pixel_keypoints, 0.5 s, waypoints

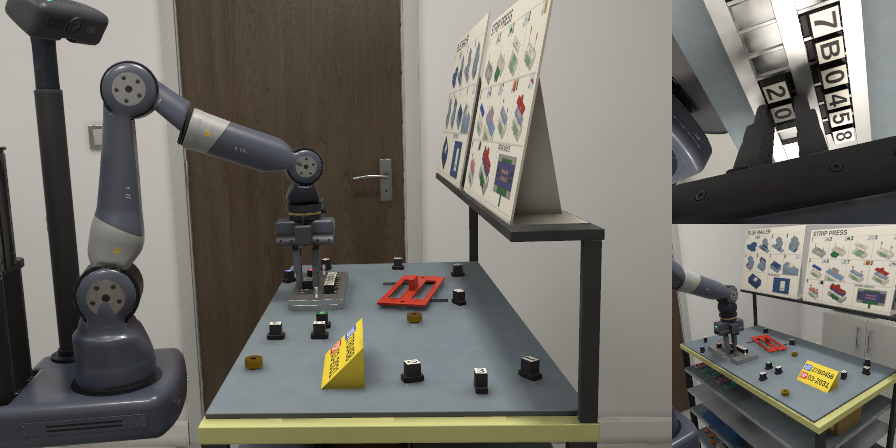R -56 110 1292, 4 99 14, 100 -3 -6, 21. Base. Camera 342, -4 -99 -15

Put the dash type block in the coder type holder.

R469483497460575498485574497 B500500500
